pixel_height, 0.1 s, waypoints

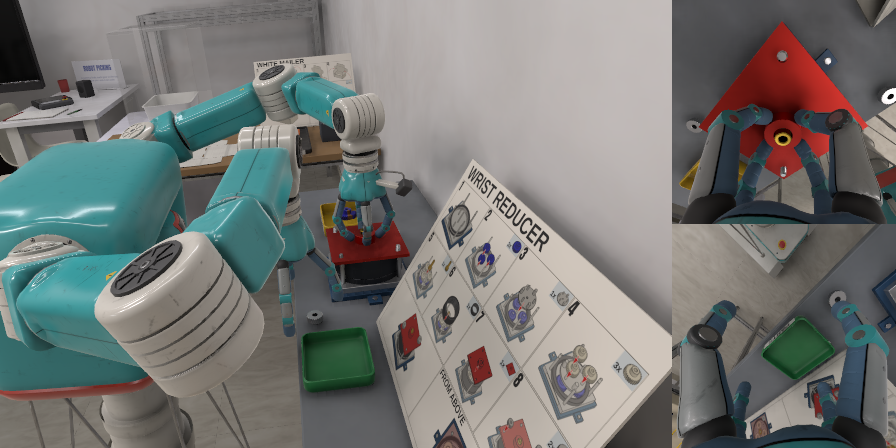R -96 400 602, -1 100 1, 100 1 8, 121, tips 0 -67 123, 67 0 123, 0 67 123, -67 0 124. L 20 419 826, 0 100 0, 10 0 -99, 36, tips 0 24 122, 25 0 123, 0 -26 123, -25 0 123. Base. Camera 510, -3 43 90, 100 8 0

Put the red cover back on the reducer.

R288297110500500500499t500500500i500500500m500499500r500500500 L363225106500500500506t500505500i504500500m500496500r496500500 B500500500
